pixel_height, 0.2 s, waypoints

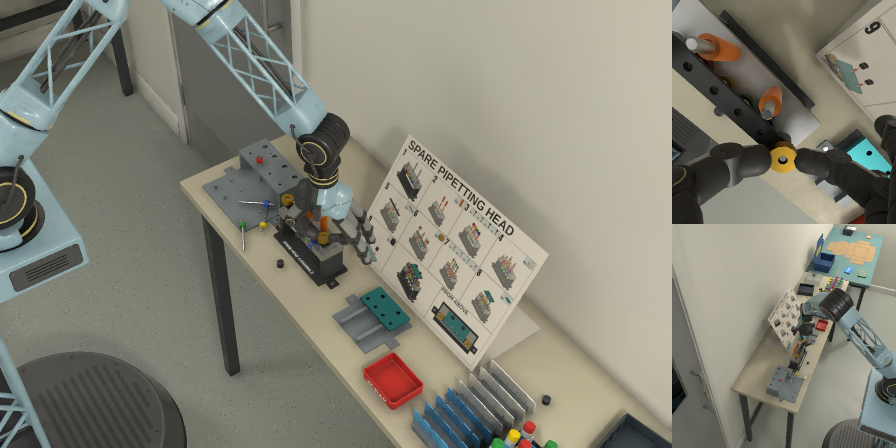R -21 1391 1280, 0 100 0, 98 0 -22, 19, tips 0 -23 157, 30 95 176, 0 19 160, -30 98 175. Base. Camera 1509, 0 72 69, 100 0 0

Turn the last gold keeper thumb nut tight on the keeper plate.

R323238118500501500486t500503498i500500500m500493497r500500500
